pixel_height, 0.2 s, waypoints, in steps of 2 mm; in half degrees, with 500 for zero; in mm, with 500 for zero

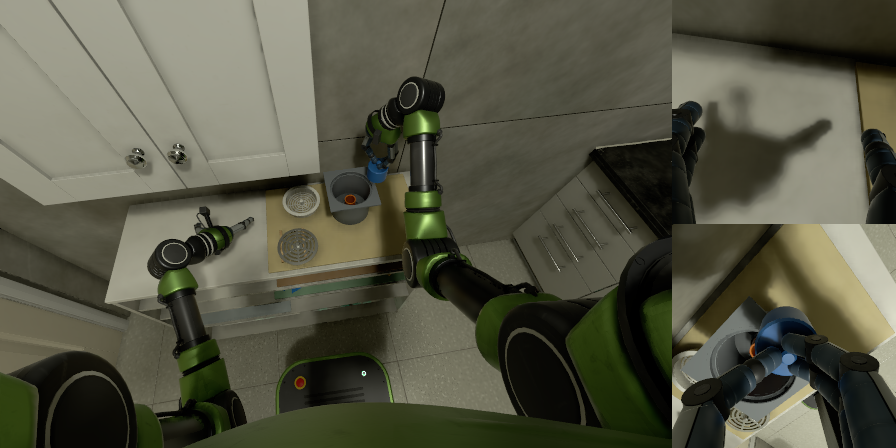R 120 599 563, 2 100 1, 88 -2 -48, 1, tips 0 -10 145, 12 7 146, -12 10 147. L -330 725 426, -16 67 72, 98 0 21, 126, tips 0 75 145, 12 -74 147, -12 -74 147. Camera 1605, 0 86 51, 100 0 0

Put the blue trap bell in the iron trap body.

R358166501499498501499t500511495i500493496m500490496 L224224440
